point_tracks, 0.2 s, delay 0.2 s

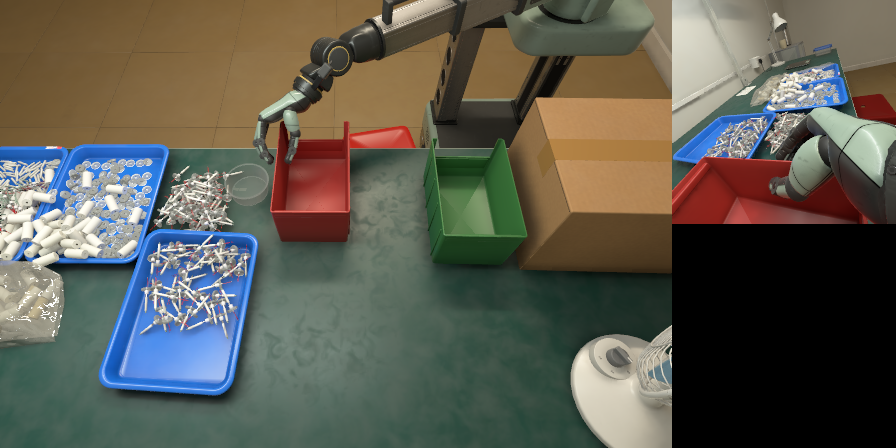R -121 -139 838, 0 99 16, -100 -1 2, 23, tips 15 26 124, 21 63 126, 4 65 126, -12 66 121. Camera 759, -1 -51 -86
0: (275.8, 96.6, 0.819)
1: (287.2, 156.4, 0.838)
2: (266.6, 156.3, 0.839)
3: (0.015, 0.026, 0.124)
4: (0.021, 0.063, 0.126)
5: (0.004, 0.065, 0.126)
6: (-0.012, 0.066, 0.121)

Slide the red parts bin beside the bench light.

0: (276.2, 100.0, 0.824)
1: (284.0, 159.4, 0.842)
2: (270.4, 159.3, 0.843)
3: (0.015, 0.032, 0.124)
4: (0.021, 0.053, 0.126)
5: (0.004, 0.056, 0.126)
6: (-0.012, 0.060, 0.121)
